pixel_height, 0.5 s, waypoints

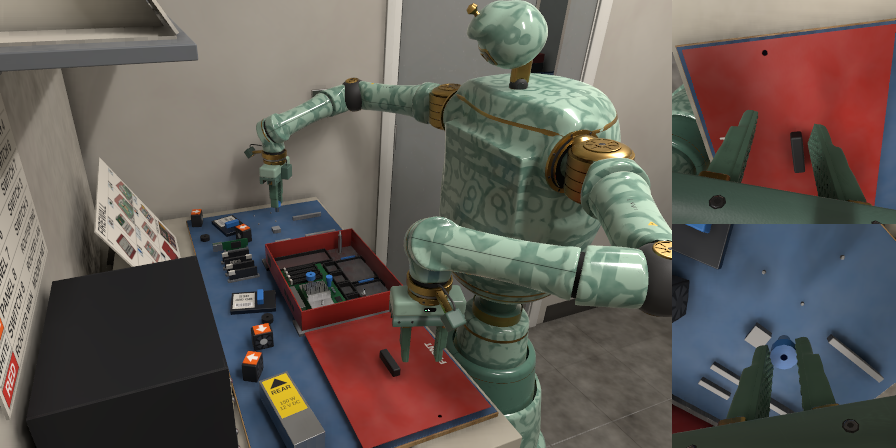R -167 610 1311, 0 100 1, 28 -1 96, 21. L 145 574 642, 0 100 0, -100 0 -3, 44. Base. Camera 703, 0 46 89, 100 -1 0

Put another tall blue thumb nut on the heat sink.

R286213109500430500480 L420352129 B500500500
